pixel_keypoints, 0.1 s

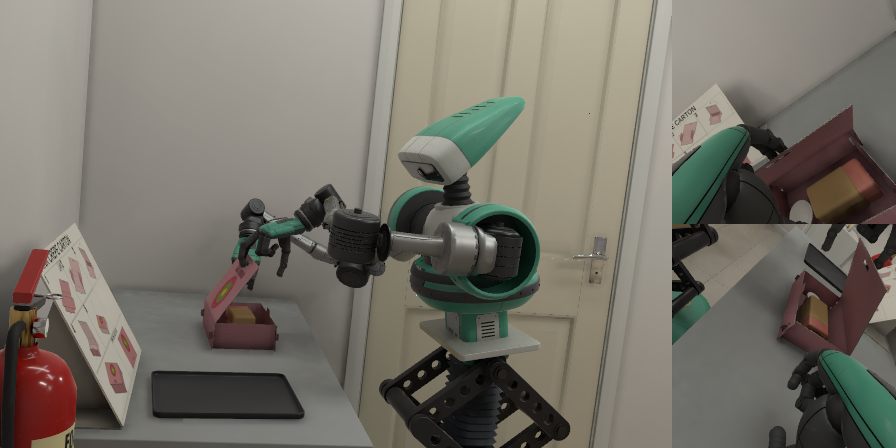R -230 174 2099, -11 98 16, 8 17 -98, 27, tips 16 17 106, 16 76 108, 6 43 75, -10 40 66, -22 39 60. L -173 99 1837, -31 95 7, 92 28 29, 77, tips 15 -2 125, 24 -93 126, 6 -93 126, -10 -40 66, -22 -39 60. Base. Camera 498, 10 -99 -11

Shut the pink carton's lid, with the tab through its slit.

R418530500414593498414599502t500500501i500500500m500500500r500500500l500500500 L453513508456592507420578508t500500500i499501500m500500500r500500500l501500500
